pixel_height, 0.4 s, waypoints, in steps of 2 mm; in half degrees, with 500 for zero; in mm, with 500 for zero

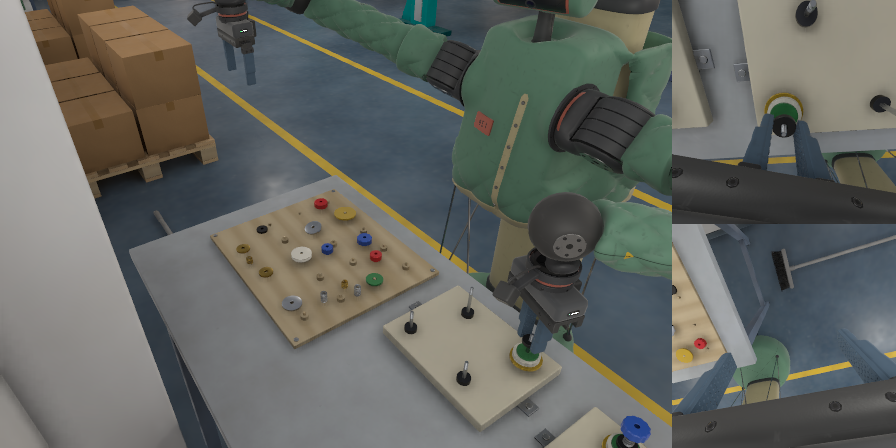R -238 406 1177, 0 100 0, -51 0 86, 110. L 280 599 517, 0 100 0, -28 0 96, 24. Camera 1497, -2 59 81, 100 3 0

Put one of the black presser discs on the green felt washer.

L529341444500500500496
